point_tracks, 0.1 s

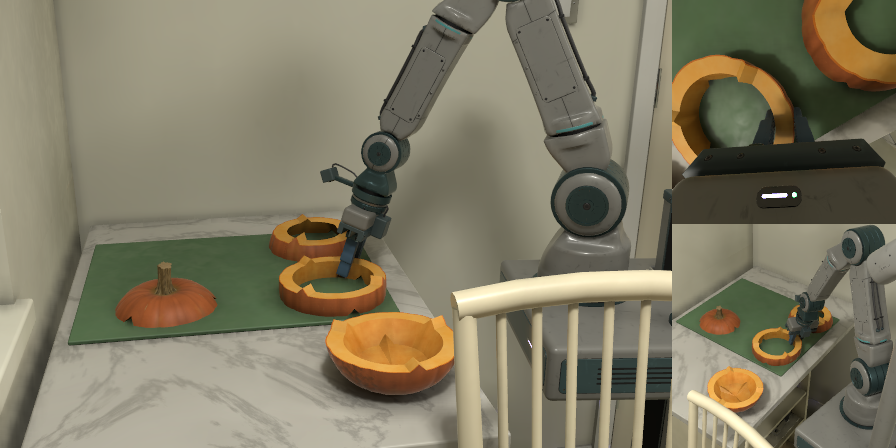R 20 77 1472, -29 90 33, 36 -21 91, 25. Base. Camera 588, 0 -94 -33
0: (366.6, 205.0, 1.432)
1: (341.8, 269.2, 1.452)
2: (350.6, 262.7, 1.492)
base: (0.000, 0.000, 0.000)

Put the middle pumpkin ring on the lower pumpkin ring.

0: (366.6, 203.4, 1.432)
1: (344.3, 265.9, 1.462)
2: (348.2, 263.0, 1.480)
